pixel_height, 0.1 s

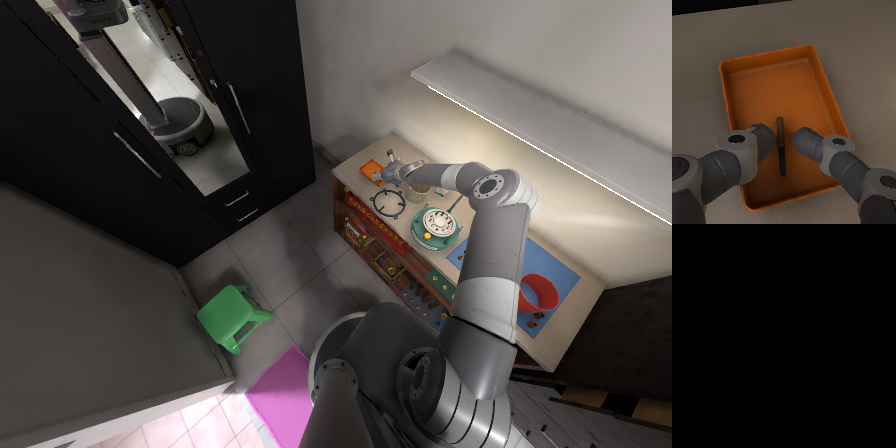R 216 852 749, -31 71 64, 90 0 43, 12, tips 0 -19 175, 30 114 166, 0 17 178, -30 123 158. Base. Camera 905, 0 88 48, 100 0 0

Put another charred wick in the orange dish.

R380171060500500500499t500500500i500506495m500500499r500501499 B500500500
